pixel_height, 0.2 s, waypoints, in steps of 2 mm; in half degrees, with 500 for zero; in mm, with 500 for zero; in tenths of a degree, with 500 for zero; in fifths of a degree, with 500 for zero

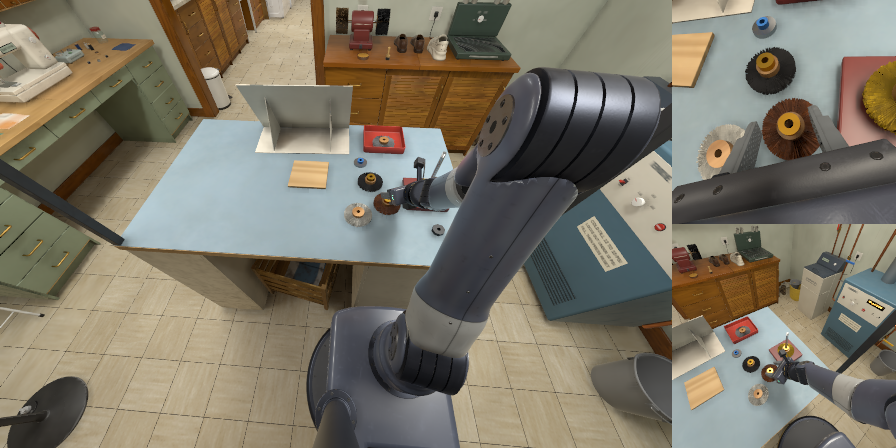R 193 570 511, -23 71 66, 95 1 32, 58. Base. Head 4 56. Camera 1492, 0 83 56, 100 0 0

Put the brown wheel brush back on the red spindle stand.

R390194453500500500495 B500500500 E500499
